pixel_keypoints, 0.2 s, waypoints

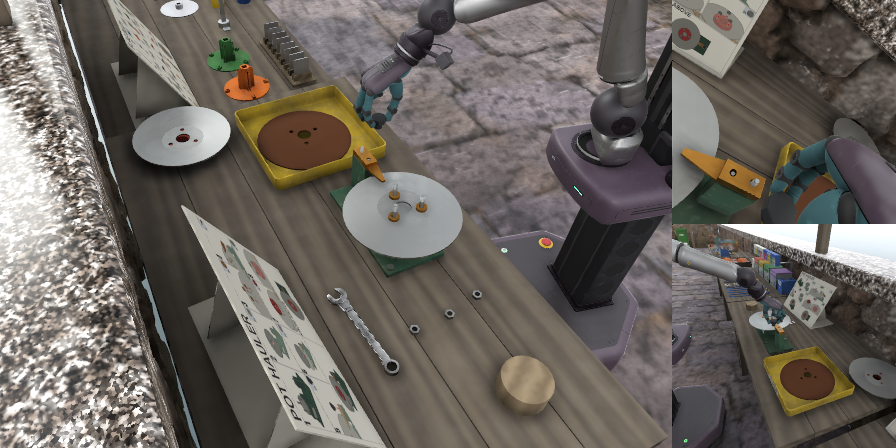R 93 -229 1176, 0 68 74, -94 24 -23, 25, tips 15 27 124, 24 67 125, 5 67 125, -10 43 56, -22 42 51. Base. Camera 1674, 1 -68 -73

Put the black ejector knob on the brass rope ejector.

R529288492533359490519364493t503526491i498487496m500488495r500500500l501499501 B500500500
